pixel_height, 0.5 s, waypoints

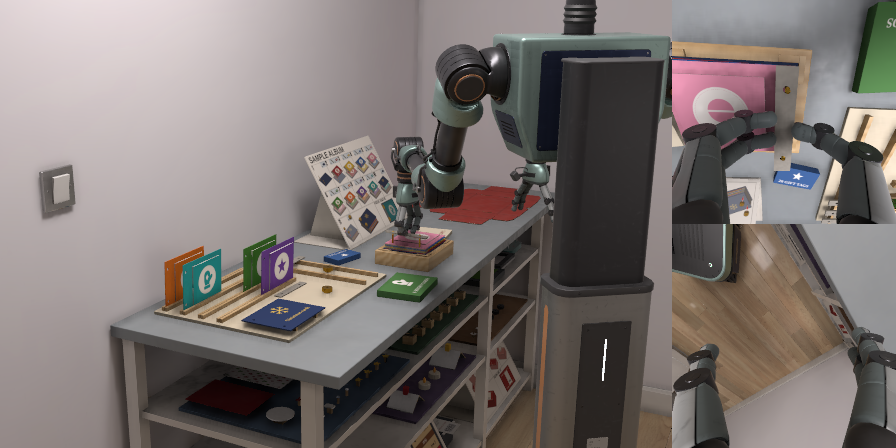R 566 624 2399, 4 100 1, -45 1 89, 126, tips 0 -82 142, 12 80 144, -12 80 143. L 192 654 2279, 0 100 -3, -47 -2 -88, 14, tips 0 16 130, 12 -15 131, -12 -15 130. Base. Camera 741, 0 26 96, 100 0 0

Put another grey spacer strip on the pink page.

Rt500500500i500500500m500500500 L406243061500500500486t500495498i500503498m500504498 B500500500
